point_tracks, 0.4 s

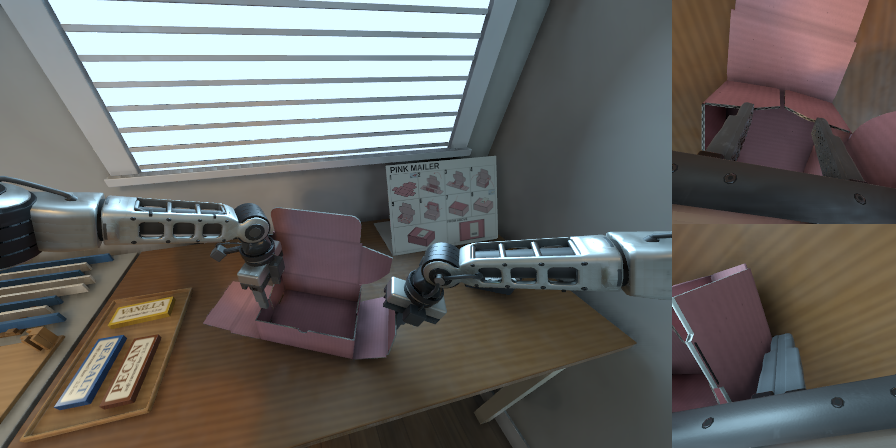R 135 227 516, -23 75 62, 95 31 -2, 0. L -161 165 550, 0 80 60, 20 -59 78, 60. Base. Camera 544, 0 -81 -59
0: (417.7, 292.5, 0.442)
1: (389.5, 320.4, 0.516)
2: (397.8, 323.2, 0.515)
10: (259.2, 255.2, 0.478)
11: (275.9, 277.2, 0.582)
12: (261.8, 304.3, 0.519)
base: (0.000, 0.000, 0.000)

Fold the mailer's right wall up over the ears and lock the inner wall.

0: (415.9, 286.3, 0.435)
1: (374.7, 309.4, 0.506)
2: (387.4, 315.8, 0.510)
10: (258.3, 259.6, 0.481)
11: (276.2, 279.3, 0.588)
12: (259.5, 310.6, 0.516)
